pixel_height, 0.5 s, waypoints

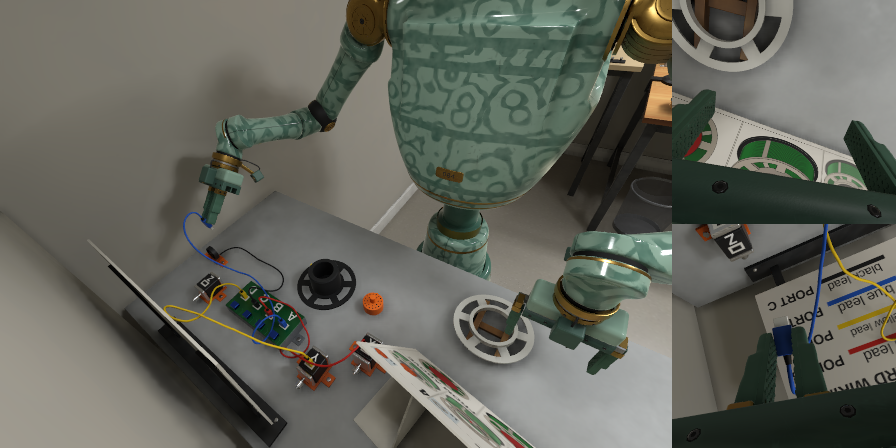R -367 466 558, -39 66 -64, 76 -16 -63, 15. L 284 547 241, 0 100 0, 80 0 -60, 110. Base. Camera 697, -9 68 72, 99 13 0

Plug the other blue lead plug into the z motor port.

R199259119500497525485 L549344150 B500500500
